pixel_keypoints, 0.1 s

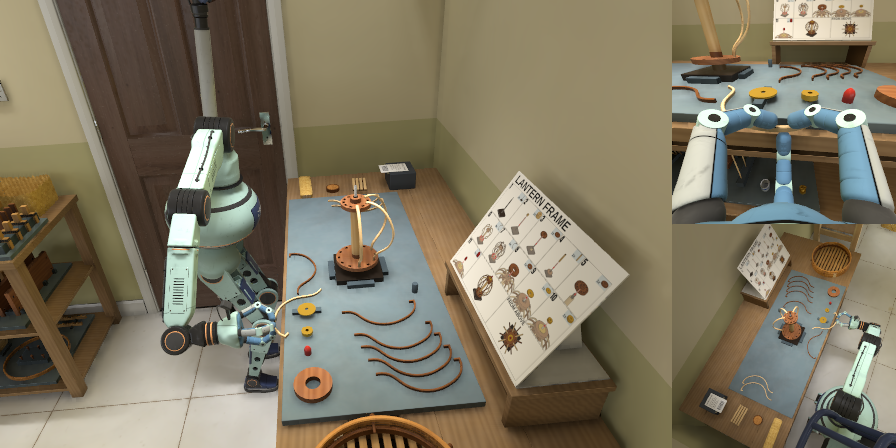R -158 264 1169, 99 -13 11, 17 87 -47, 17, tips 0 -17 132, 13 6 132, -16 9 133. Base. Camera 851, -5 -85 -52

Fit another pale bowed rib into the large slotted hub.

R394658500439635502440661498t500496500i505504500m498501500
